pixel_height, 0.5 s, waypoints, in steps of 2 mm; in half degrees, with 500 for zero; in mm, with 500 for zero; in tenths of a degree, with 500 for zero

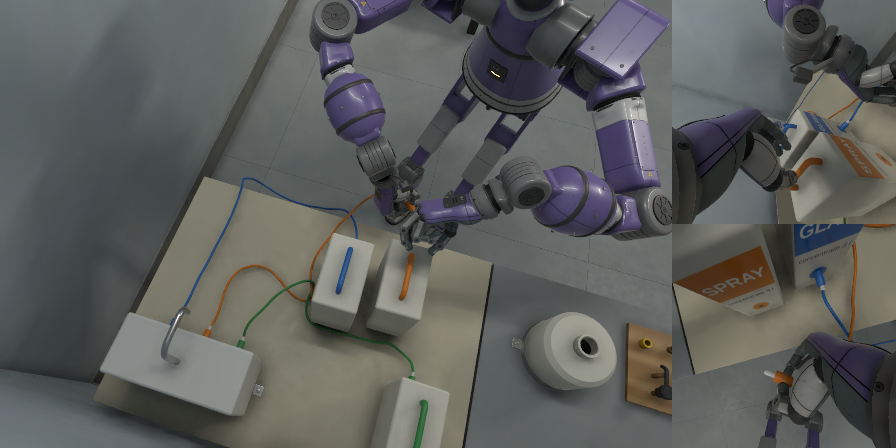R 242 958 485, 82 55 18, -46 81 -37, 3, tips 19 34 106, 18 58 108, 6 45 63, -10 43 56. L 211 785 310, -23 84 -49, 96 11 -26, 31, tips 15 -24 124, 24 -70 126, 6 -69 125, -10 -40 66. Base. Camera 1840, 5 91 41, 100 -5 0

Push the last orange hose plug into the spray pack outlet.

R412220430500544499497t503519490i505480486m500500500r500500500 L421245527500500500501t500500501i500500500m500500500r500500500 B500500500
